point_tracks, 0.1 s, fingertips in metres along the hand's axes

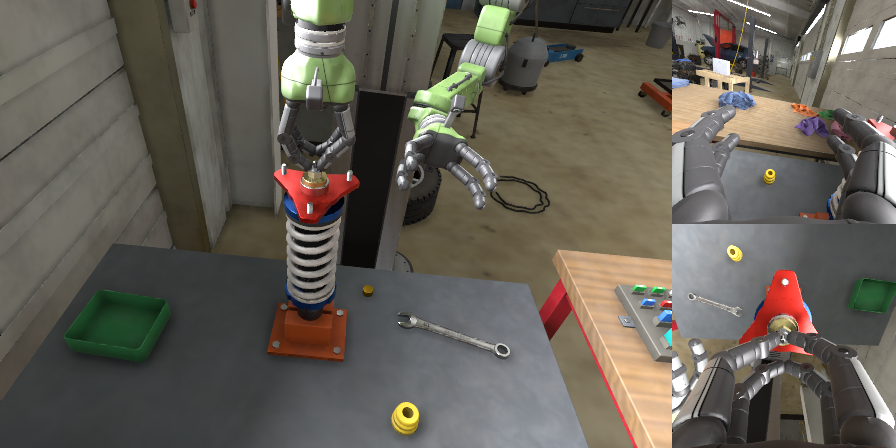R -30 -98 591, -7 76 65, -100 -5 -4, 5, tips 18 -10 144, 18 11 145, -18 6 142, -18 -5 142. L 171 -62 631, -8 65 -75, -97 -23 -10, 109, tips 18 62 146, 18 -62 146, -18 -62 147, -18 62 147. Base. Camera 726, 6 -75 -65
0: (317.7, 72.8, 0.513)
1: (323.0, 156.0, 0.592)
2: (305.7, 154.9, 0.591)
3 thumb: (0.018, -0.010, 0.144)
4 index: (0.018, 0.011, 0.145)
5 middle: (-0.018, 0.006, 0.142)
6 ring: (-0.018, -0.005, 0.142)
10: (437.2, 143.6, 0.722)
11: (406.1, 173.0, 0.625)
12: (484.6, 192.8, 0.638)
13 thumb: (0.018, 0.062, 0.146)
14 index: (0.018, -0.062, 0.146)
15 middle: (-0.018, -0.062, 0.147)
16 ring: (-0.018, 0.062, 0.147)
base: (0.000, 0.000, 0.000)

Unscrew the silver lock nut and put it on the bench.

0: (312.3, 75.3, 0.513)
1: (316.6, 156.6, 0.594)
2: (303.4, 158.5, 0.588)
3 thumb: (0.018, 0.001, 0.139)
4 index: (0.018, -0.009, 0.135)
5 middle: (-0.018, -0.007, 0.135)
6 ring: (-0.018, 0.007, 0.135)
10: (437.5, 143.9, 0.721)
11: (406.4, 173.5, 0.625)
12: (485.0, 193.3, 0.637)
14 index: (0.018, -0.063, 0.146)
15 middle: (-0.018, -0.063, 0.146)
